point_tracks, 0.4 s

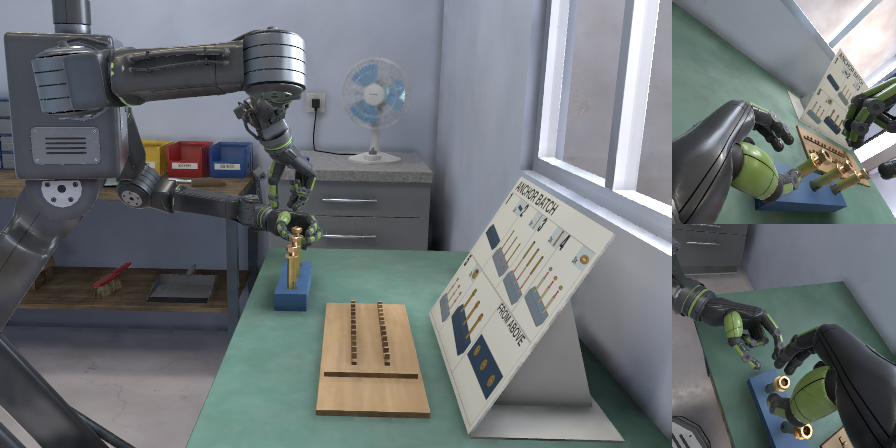R -107 -43 1376, -21 93 29, 75 -4 66, 30, tips 15 25 124, 24 69 125, 6 69 125, -10 40 66, -22 39 60. L -82 24 1443, 10 37 -93, -99 0 -10, 29, tips 15 -25 124, 24 -69 125, 6 -69 125, -10 -40 66, -22 -39 60. Base. Camera 441, 2 -97 -23
0: (294.8, 146.8, 1.341)
1: (274.0, 202.6, 1.360)
2: (293.0, 202.2, 1.392)
3: (0.015, 0.025, 0.124)
4: (0.024, 0.069, 0.125)
5: (0.006, 0.069, 0.125)
6: (-0.010, 0.040, 0.066)
7: (-0.022, 0.039, 0.060)
10: (295.2, 214.5, 1.554)
11: (286.1, 234.0, 1.441)
12: (308.6, 233.9, 1.446)
13: (0.015, -0.025, 0.124)
14: (0.024, -0.069, 0.125)
15: (0.006, -0.069, 0.125)
16: (-0.010, -0.040, 0.066)
17: (-0.022, -0.039, 0.060)
base: (0.000, 0.000, 0.000)

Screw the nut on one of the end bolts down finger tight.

0: (298.8, 141.1, 1.343)
1: (287.9, 200.3, 1.351)
2: (306.4, 198.0, 1.385)
3: (0.015, 0.024, 0.124)
6: (-0.010, 0.040, 0.065)
10: (295.0, 213.9, 1.554)
11: (285.9, 233.4, 1.441)
12: (308.6, 233.3, 1.446)
14: (0.023, -0.069, 0.125)
17: (-0.021, -0.040, 0.060)
